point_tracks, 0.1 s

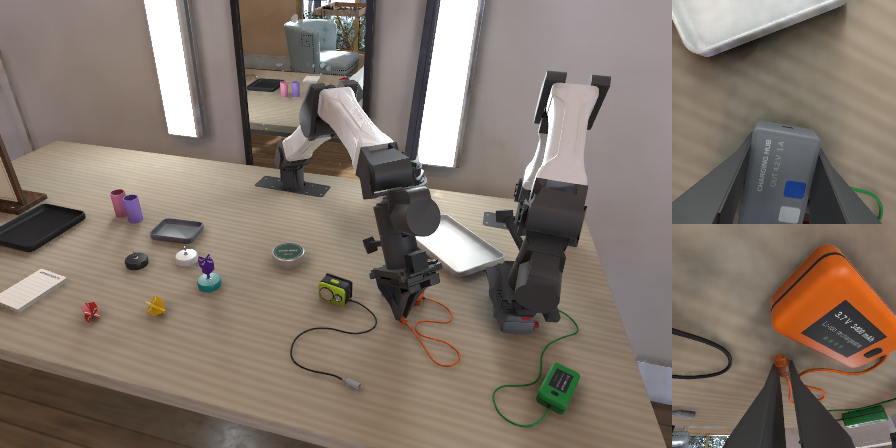R 111 154 803, 22 97 10, 87 -24 42, 10. L 311 127 841, 0 70 71, 100 5 -6, 52. Camera 560, 1 -86 -52
0: (384.5, 245.2, 0.791)
1: (391.8, 314.7, 0.796)
2: (406.1, 309.1, 0.809)
10: (524.8, 249.4, 0.755)
11: (525.7, 294.0, 0.839)
12: (485.7, 291.6, 0.843)

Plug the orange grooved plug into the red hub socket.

0: (384.9, 244.5, 0.789)
1: (394.9, 313.4, 0.796)
2: (404.5, 309.6, 0.804)
10: (524.9, 249.0, 0.754)
11: (523.0, 293.9, 0.837)
12: (488.6, 291.8, 0.841)
